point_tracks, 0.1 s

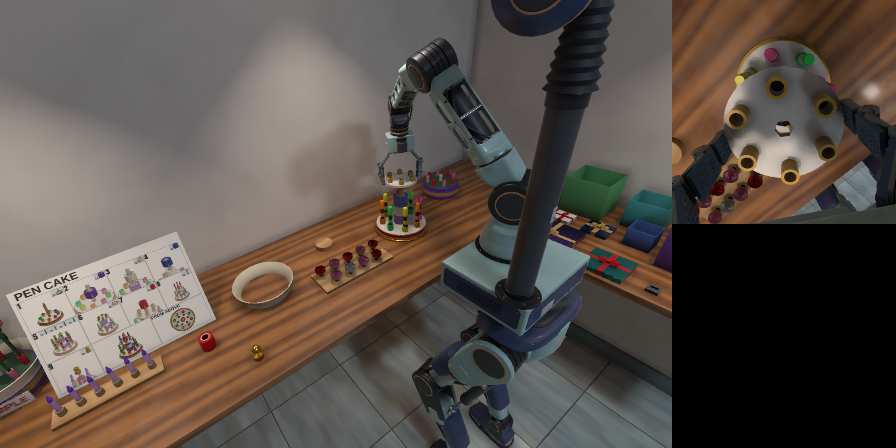R 247 -169 1266, 12 83 54, 99 -13 -3, 121. Base. Camera 773, -11 -84 -53
0: (398.9, 148.9, 1.201)
1: (381.1, 181.3, 1.268)
2: (418.0, 176.3, 1.264)
base: (0.000, 0.000, 0.000)

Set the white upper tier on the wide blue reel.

0: (398.7, 152.8, 1.207)
1: (382.5, 184.5, 1.275)
2: (416.1, 179.9, 1.271)
